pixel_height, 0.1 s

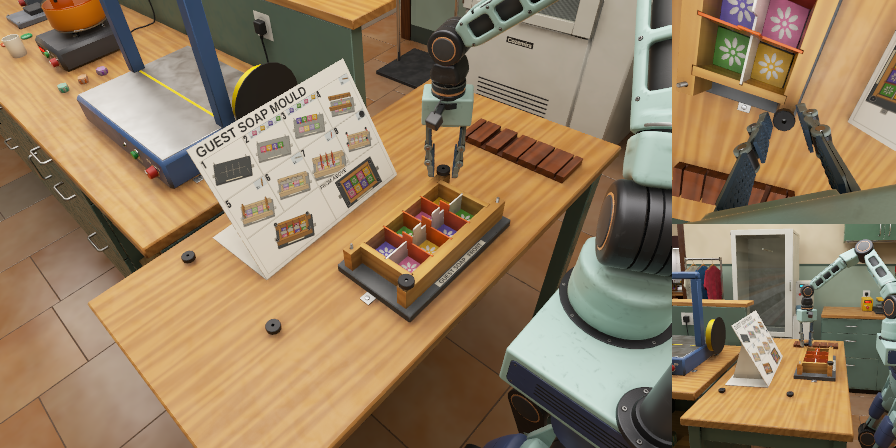R 165 680 838, 0 100 0, -98 0 20, 38. Base. Camera 774, -7 70 71, 100 10 0

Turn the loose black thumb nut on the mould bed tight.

R442166094500492500486 B500500500
